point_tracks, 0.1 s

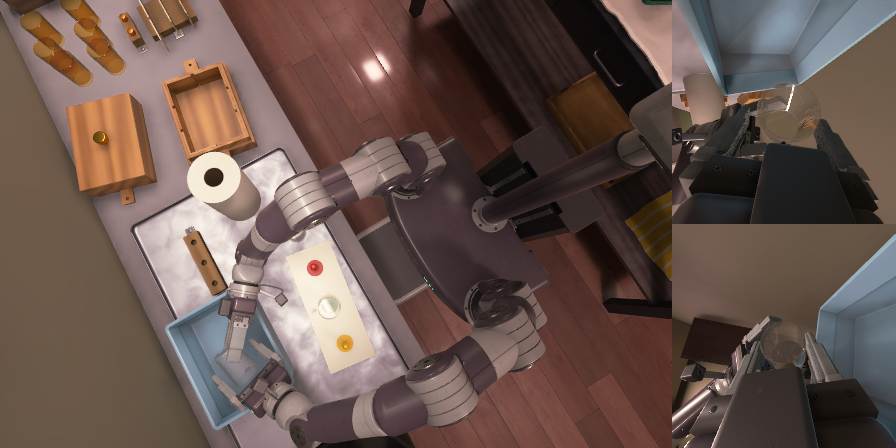R -230 286 844, -16 97 -18, -39 11 92, 58. L -217 304 837, -76 -34 55, -63 59 -51, 94. Base. Camera 1123, 1 -16 -99
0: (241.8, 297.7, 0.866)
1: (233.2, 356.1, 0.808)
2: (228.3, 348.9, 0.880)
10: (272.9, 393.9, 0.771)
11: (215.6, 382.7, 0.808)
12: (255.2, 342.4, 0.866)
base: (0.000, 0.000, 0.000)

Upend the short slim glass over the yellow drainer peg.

0: (241.8, 297.8, 0.865)
1: (232.8, 355.7, 0.812)
2: (228.5, 349.5, 0.875)
10: (273.0, 394.0, 0.771)
11: (215.7, 382.7, 0.809)
12: (255.3, 342.5, 0.866)
